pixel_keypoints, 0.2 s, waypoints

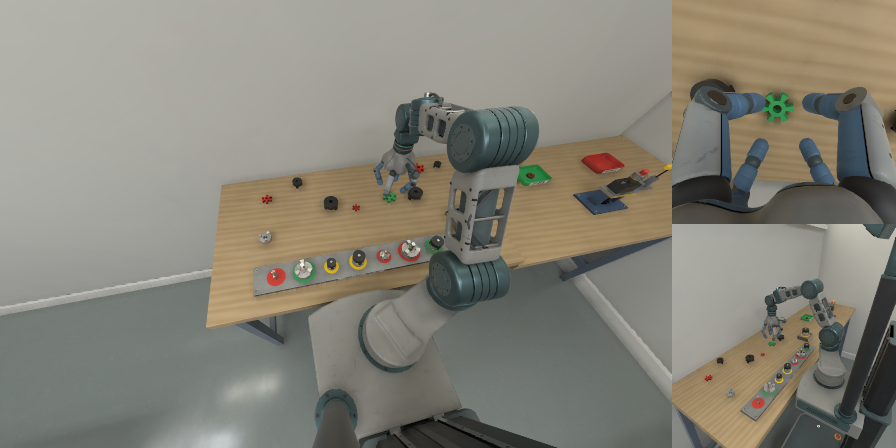R 204 -143 823, -1 56 83, -88 -39 26, 66, tips 0 -43 157, 42 0 158, 0 42 158, -42 0 157. Base. Head -12 56. Camera 686, 0 -56 -83

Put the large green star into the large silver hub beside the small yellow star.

R563403520567448517543434520t500500500i500500500m500500500r500500500 B500500500 E501499
